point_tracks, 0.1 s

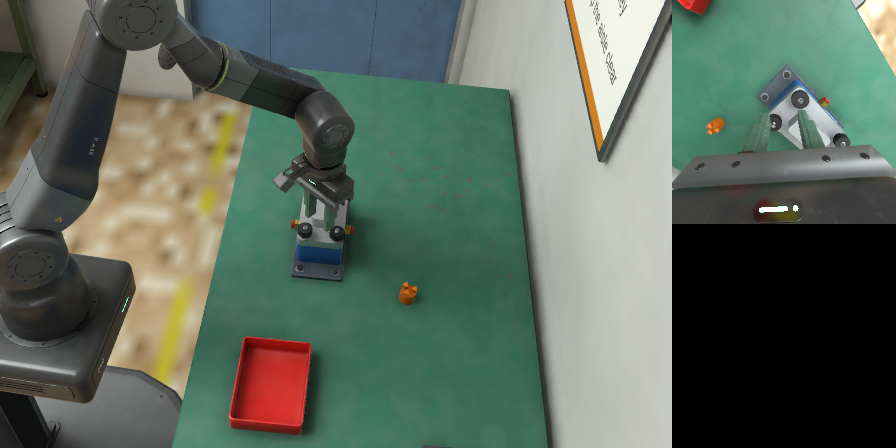R -30 -13 1388, -6 66 75, -72 -55 43, 36. Base. Camera 1175, 6 -66 -75
0: (321.8, 168.7, 1.298)
1: (329.7, 224.4, 1.376)
2: (308.0, 207.6, 1.400)
base: (0.000, 0.000, 0.000)

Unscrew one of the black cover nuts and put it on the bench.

0: (308.0, 166.7, 1.307)
1: (316.0, 222.5, 1.384)
2: (295.8, 205.1, 1.409)
